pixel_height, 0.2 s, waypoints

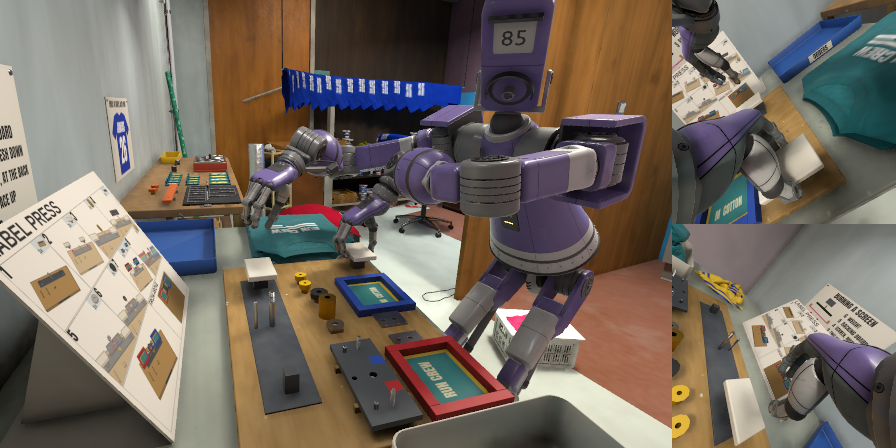R -149 230 769, -30 93 -21, -40 -33 -85, 44, tips 15 17 124, 23 76 125, 6 76 125, -10 40 66. L 59 327 885, 0 100 0, 95 0 30, 56, tips 15 -8 125, 21 -78 126, 4 -79 125, -12 -78 122. Base. Camera 390, 1 29 96, 100 -3 0

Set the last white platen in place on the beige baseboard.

R260221160500500500501t500500500i500500500m500500500r500500500 L355248063500500500482t501477498i500512498m500506499r500503500 B500500500
